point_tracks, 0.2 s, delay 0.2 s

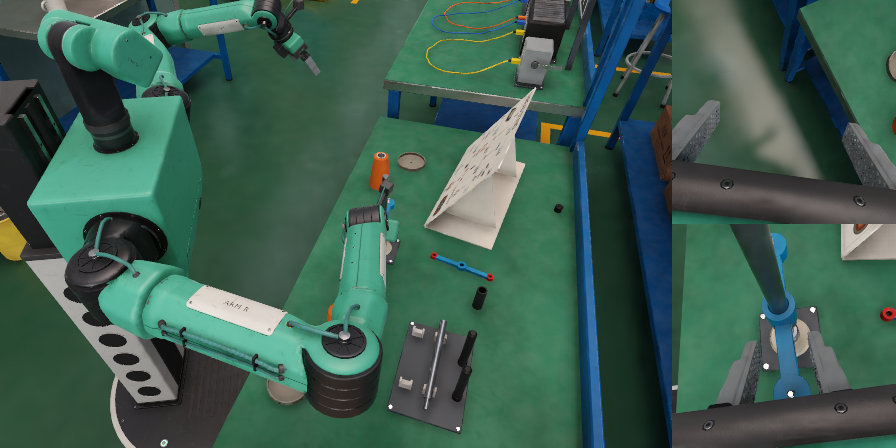R 106 14 1112, 21 7 98, 96 19 -22, 42. L -96 -492 1378, 43 38 82, 58 58 -57, 110. Base. Camera 921, -2 -70 -71
0: (371.5, 225.6, 0.995)
1: (365.5, 226.3, 1.119)
2: (390.1, 231.2, 1.105)
10: (283.2, 34.3, 1.280)
11: (315.5, 70.8, 1.341)
12: (292.6, 54.9, 1.415)
base: (0.000, 0.000, 0.000)

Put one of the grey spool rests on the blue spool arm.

0: (370.0, 226.4, 0.942)
1: (366.3, 227.4, 1.066)
2: (391.6, 234.1, 1.049)
10: (283.1, 34.3, 1.280)
11: (315.4, 70.7, 1.341)
12: (292.5, 54.8, 1.415)
